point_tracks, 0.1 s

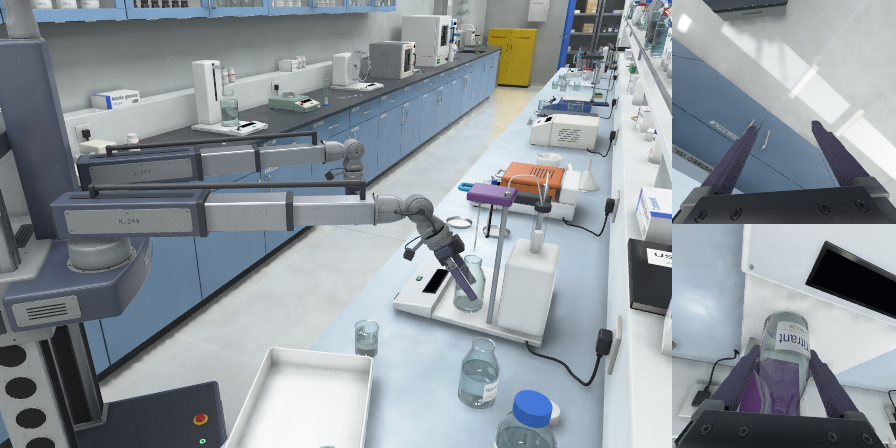R 327 153 1202, 57 79 21, 22 -39 89, 67. L 57 -26 1720, 0 91 40, -30 -39 87, 80. Camera 705, 0 -91 -40
0: (444.0, 247.3, 1.177)
1: (470.7, 295.5, 1.163)
2: (469.9, 277.3, 1.240)
10: (351.8, 182.7, 1.671)
11: (346.7, 210.3, 1.764)
12: (356.2, 221.1, 1.676)

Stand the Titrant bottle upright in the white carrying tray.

0: (444.0, 247.2, 1.177)
1: (470.6, 294.2, 1.167)
2: (469.9, 278.1, 1.236)
10: (351.7, 182.7, 1.671)
11: (346.7, 210.3, 1.764)
12: (356.2, 221.1, 1.676)
